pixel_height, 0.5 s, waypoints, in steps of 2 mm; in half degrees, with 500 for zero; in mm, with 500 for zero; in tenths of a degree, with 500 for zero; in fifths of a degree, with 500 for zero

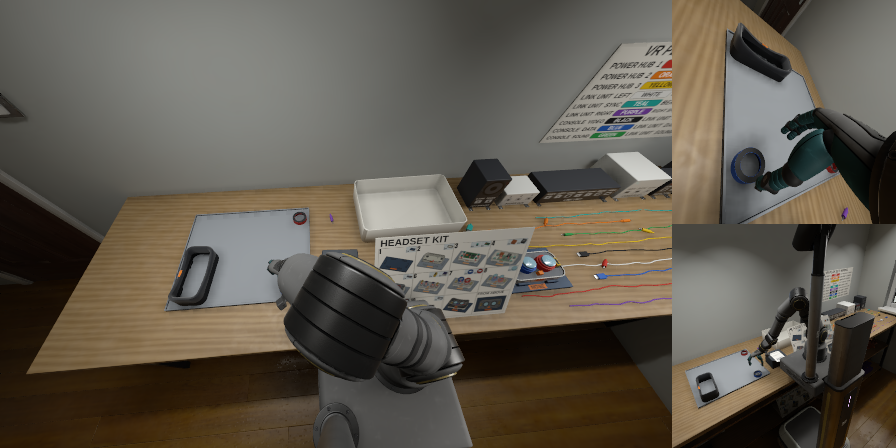R -160 666 266, 0 100 0, -78 0 63, 67, tips 13 0 105, 18 79 106, 4 79 105. Base. Head -5 55. Camera 1542, 0 82 57, 100 0 0

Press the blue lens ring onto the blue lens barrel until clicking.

R286284411500500501499t500501500i500499500m500499501 B500500500
